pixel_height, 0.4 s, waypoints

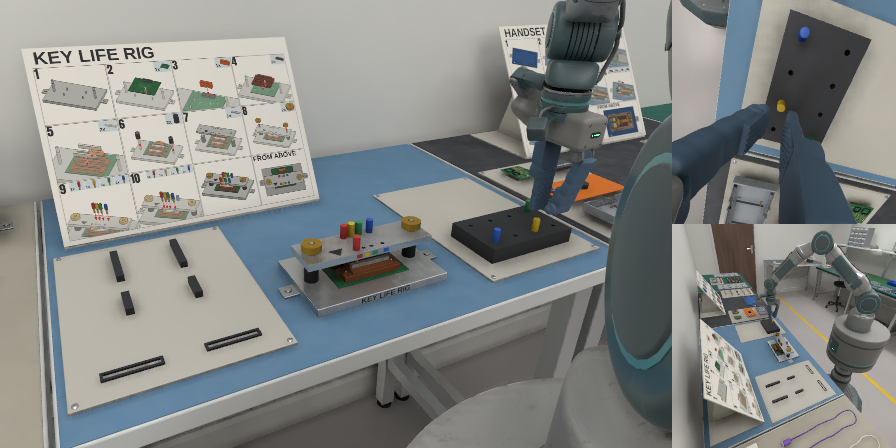R 324 331 735, 0 100 0, -47 0 88, 17. Base. Camera 396, 1 45 89, 100 -2 0

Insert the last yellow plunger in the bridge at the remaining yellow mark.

R538218038 B500500500
